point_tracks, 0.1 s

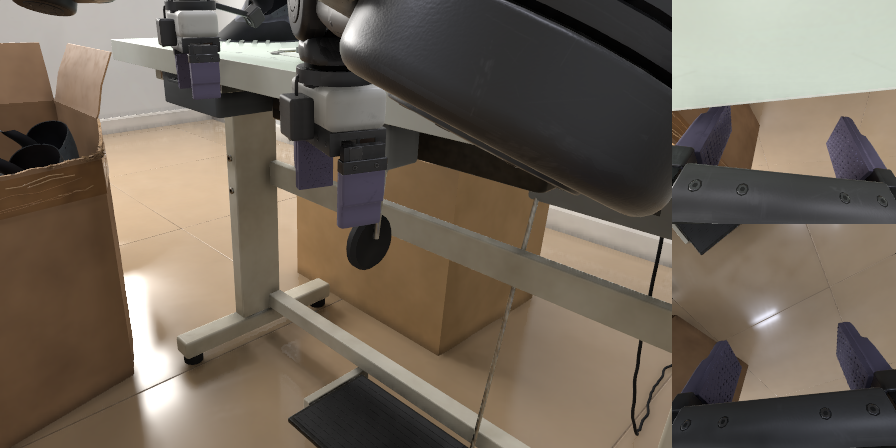R -1 -30 512, -1 91 40, 40 37 -84, 94. L -206 -208 805, 0 92 40, 43 36 -83, 94. Camera 854, 2 -92 -39
0: (335.7, 60.2, 0.464)
1: (311.9, 173.3, 0.560)
2: (360.3, 212.8, 0.465)
10: (188.8, -3.4, 0.757)
11: (206.1, 89.7, 0.758)
12: (189.2, 78.5, 0.852)

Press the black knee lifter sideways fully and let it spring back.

10: (188.8, -3.4, 0.757)
11: (202.8, 87.5, 0.774)
12: (191.9, 80.3, 0.835)
